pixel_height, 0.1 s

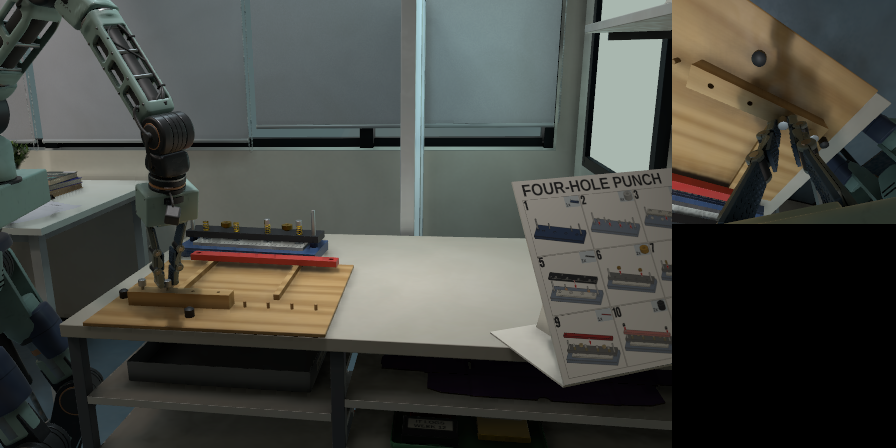R -327 372 1092, -15 97 21, -81 0 -59, 14. Base. Camera 439, -1 25 97, 100 2 0

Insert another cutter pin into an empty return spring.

R165270075500500500486 B500500500
